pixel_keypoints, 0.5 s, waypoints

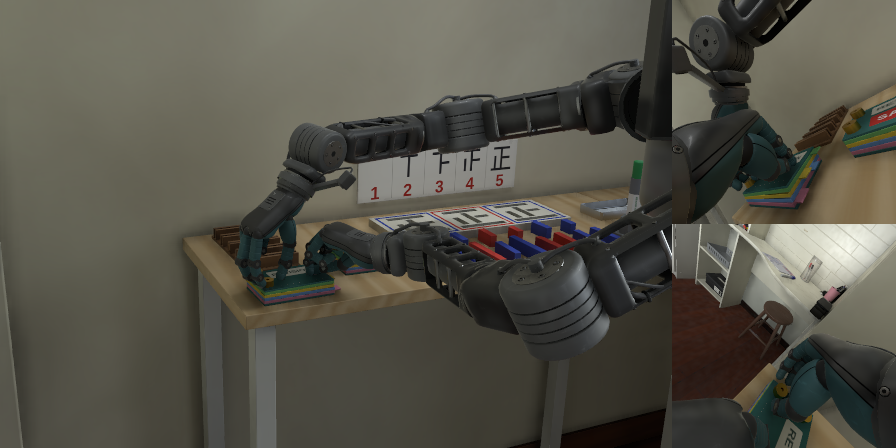R -107 83 1367, -2 95 30, -79 17 -59, 27, tips 15 26 124, 24 68 125, 6 68 125, -10 40 66. L -32 76 1422, -59 59 55, 62 77 -15, 0, tips 15 -48 122, 25 -50 126, 7 -51 126, -10 -41 62. Base. Camera 541, 2 -95 -30

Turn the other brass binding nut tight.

R433472501435570508429586492t500500500i499501500m500500500r500500499 L523508501484578500476565500t500500500i497507498m500506498r500500500 B500500500
